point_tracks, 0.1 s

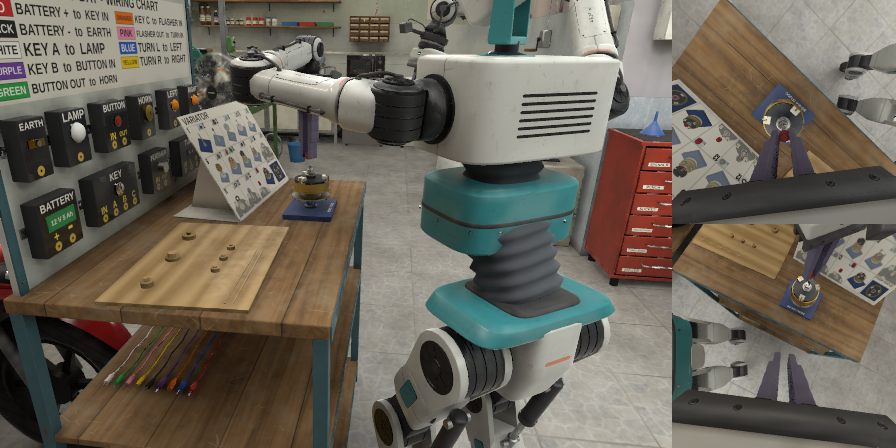R 183 -280 1228, -30 91 29, -19 -36 91, 14. L -72 -189 1263, -1 93 35, 69 27 -67, 18. Base. Camera 1264, 1 -93 -36
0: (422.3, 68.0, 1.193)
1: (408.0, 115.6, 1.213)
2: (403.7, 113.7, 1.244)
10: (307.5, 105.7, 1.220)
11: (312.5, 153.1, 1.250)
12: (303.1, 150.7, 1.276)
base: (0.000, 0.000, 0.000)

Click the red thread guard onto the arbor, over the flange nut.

0: (422.4, 68.0, 1.193)
1: (408.1, 115.6, 1.213)
2: (403.8, 113.7, 1.244)
10: (309.2, 109.5, 1.228)
11: (313.0, 156.1, 1.262)
12: (306.0, 154.3, 1.281)
